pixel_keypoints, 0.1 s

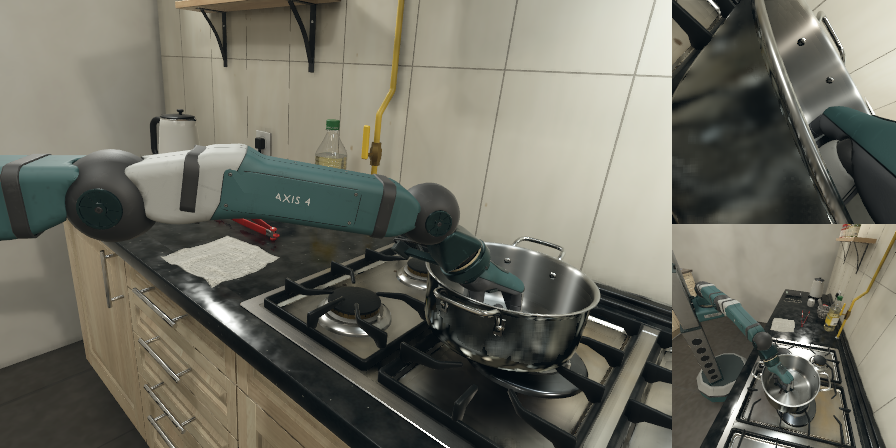R 232 169 615, 10 98 18, 92 -16 36, 0, tips 18 34 107, 19 54 108, 6 44 65. Camera 402, 6 -94 -34

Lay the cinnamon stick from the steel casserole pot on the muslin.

R656553499653675499664670499t500504498i501495497m500500500
